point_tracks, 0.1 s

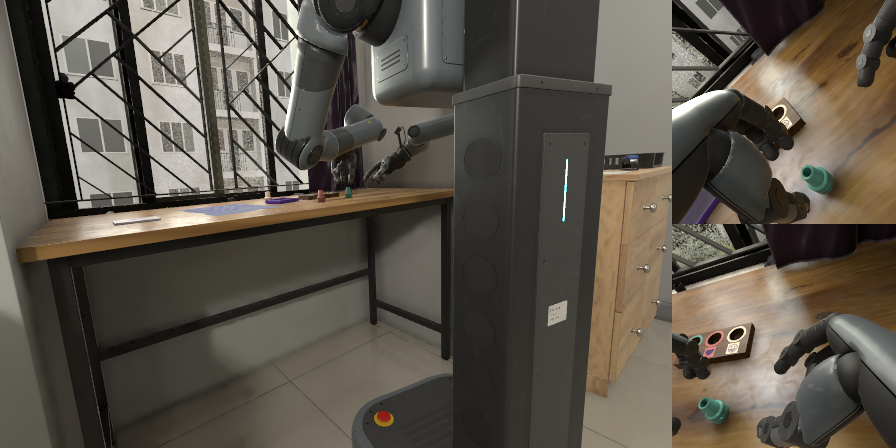R 135 -170 1199, -61 71 -34, -41 8 91, 28, tips 17 16 124, 26 77 125, 6 44 74, -13 40 66. L 35 -158 1135, 2 98 19, 51 15 -85, 44, tips 17 -17 124, 26 -77 125, 6 -77 125, -13 -40 67. Base. Camera 854, -5 -99 -16
0: (388.7, 157.3, 1.240)
1: (374.3, 176.5, 1.177)
2: (367.7, 179.1, 1.221)
3: (0.017, 0.016, 0.124)
4: (0.026, 0.077, 0.125)
5: (0.006, 0.044, 0.074)
6: (-0.013, 0.040, 0.066)
10: (344.2, 144.1, 1.112)
11: (349.6, 179.1, 1.107)
12: (340.0, 178.4, 1.162)
13: (0.017, -0.017, 0.124)
14: (0.026, -0.077, 0.125)
15: (0.006, -0.077, 0.125)
16: (-0.013, -0.040, 0.067)
base: (0.000, 0.000, 0.000)

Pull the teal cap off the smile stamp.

0: (388.6, 157.3, 1.240)
1: (374.3, 176.4, 1.177)
2: (367.7, 179.1, 1.221)
3: (0.018, 0.015, 0.124)
5: (0.006, 0.044, 0.075)
6: (-0.013, 0.041, 0.066)
10: (344.7, 145.3, 1.114)
11: (350.3, 180.2, 1.109)
12: (340.6, 179.6, 1.164)
13: (0.017, -0.016, 0.124)
14: (0.027, -0.077, 0.125)
